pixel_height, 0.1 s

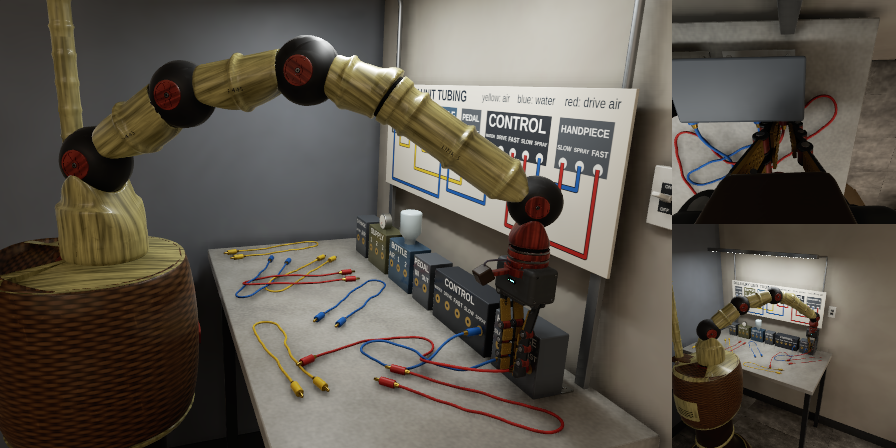R 310 451 806, -1 100 0, 34 0 -94, 13. Base. Camera 516, 0 26 97, 100 -2 0

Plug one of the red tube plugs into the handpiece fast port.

R519360066500500498487 B500500500
